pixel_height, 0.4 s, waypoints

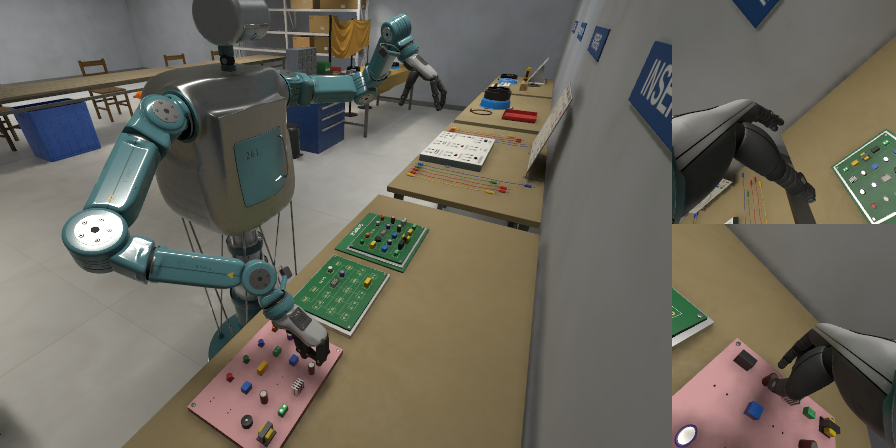R -46 634 465, 3 100 -1, 87 -3 -50, 10, tips 15 29 124, 15 65 126, 6 43 73. L 261 233 1069, 0 100 0, -88 0 48, 96, tips 15 12 123, 21 -106 124, 4 -106 125. Base. Camera 682, 1 53 85, 100 -1 0

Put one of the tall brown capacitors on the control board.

R311364026500499500500t500500500i500499500m500500500 L419103448500500500500 B500500500
